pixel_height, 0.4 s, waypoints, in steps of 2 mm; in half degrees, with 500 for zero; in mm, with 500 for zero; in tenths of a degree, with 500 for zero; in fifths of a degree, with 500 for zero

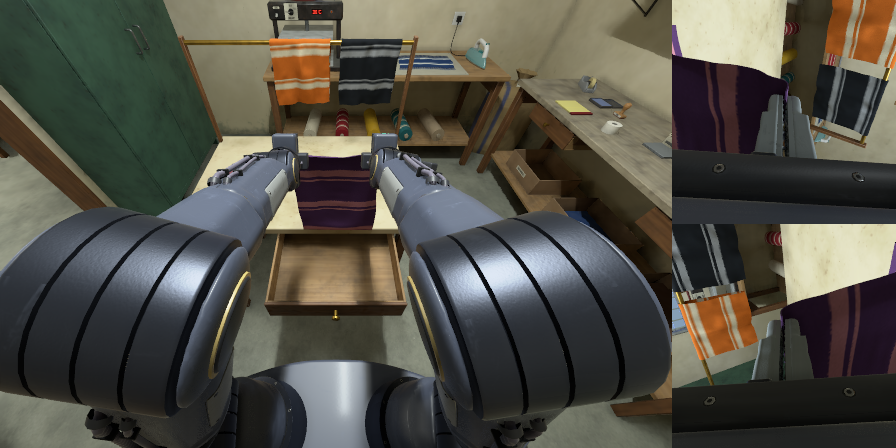R 100 373 538, 0 47 88, -1 88 -47, 2. L -106 373 538, 0 46 89, 0 -89 46, 2. Base. Head 0 50. Camera 1509, 0 77 64, 100 0 0

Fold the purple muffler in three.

R375156567499500500498 L293156567499500500498 B500500500 E500500
